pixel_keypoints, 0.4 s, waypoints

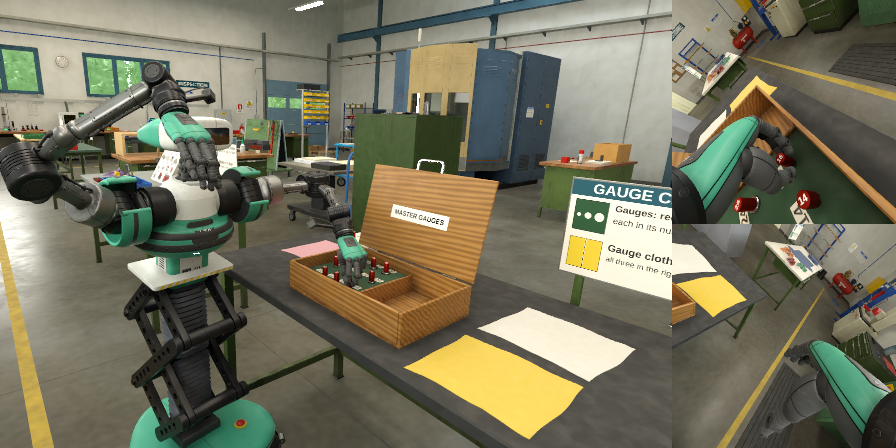R -279 -90 859, -3 97 25, 75 18 -64, 96, tips 15 -12 123, 21 106 124, 4 106 125, -13 107 122, -28 104 102. L 37 175 1285, -1 98 21, -41 -19 89, 17, tips 14 -28 124, 24 -57 124, 6 -63 125, -10 -43 56, -22 -42 51. Base. Camera 573, 3 -97 -25

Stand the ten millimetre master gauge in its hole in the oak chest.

R360342500 L512527499507580503515588497t501502501i500491501m500496500r500502510l501502508 B499499500
